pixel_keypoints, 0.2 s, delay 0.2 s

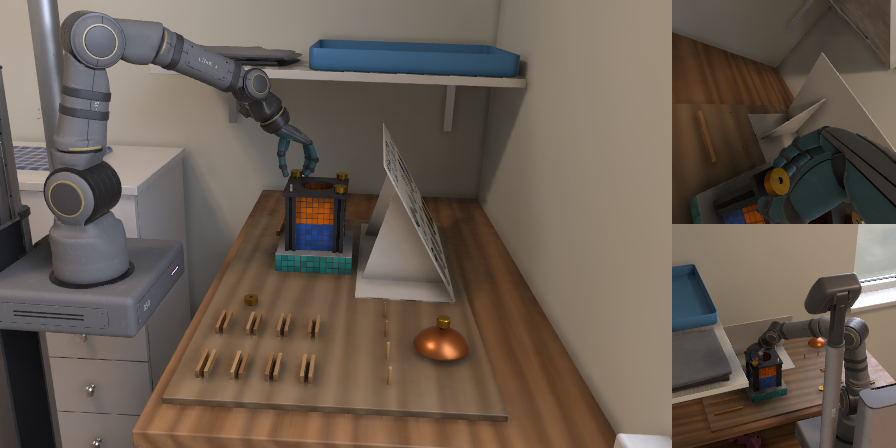R -89 -116 1338, -4 94 33, 91 -10 40, 32, tips 13 17 104, 20 61 106, 5 62 105. Base. Camera 1344, 3 -94 -34

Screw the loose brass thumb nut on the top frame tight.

R460338500454424489466415511t500499500i500500500m500500500 B500500500
